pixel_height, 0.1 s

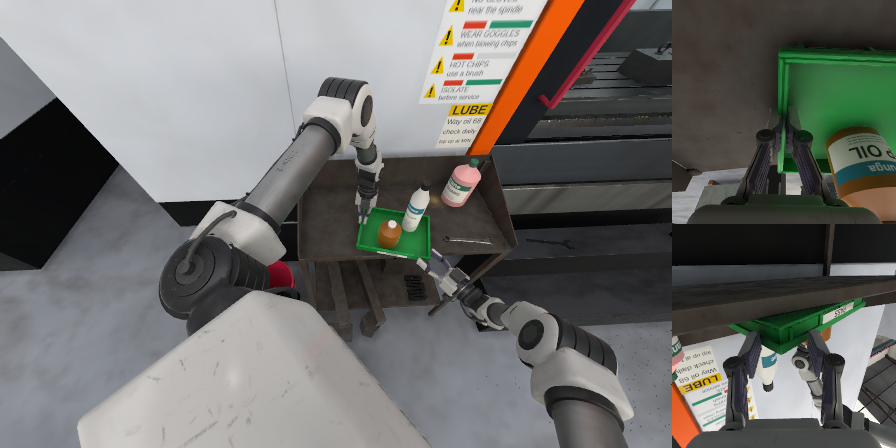R 314 723 381, -54 11 83, -84 0 -54, 52. L 102 720 546, -4 98 -17, 98 0 -21, 3. Camera 747, 0 81 59, 100 0 0

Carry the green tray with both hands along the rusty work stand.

R426257024500501500500 L362218026500500500497
